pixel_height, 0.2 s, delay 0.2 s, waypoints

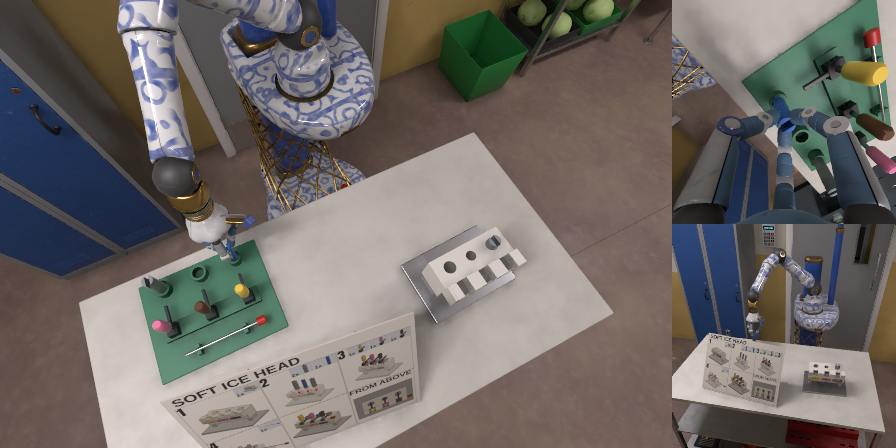R -264 788 286, 6 99 -16, -58 -9 -81, 13, tips 0 -14 147, 13 8 146, -13 8 146. Base. Camera 886, -1 92 40, 100 2 0

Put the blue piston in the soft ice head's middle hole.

R225242127500499499487t500514493i485491491m516488490 B500501500
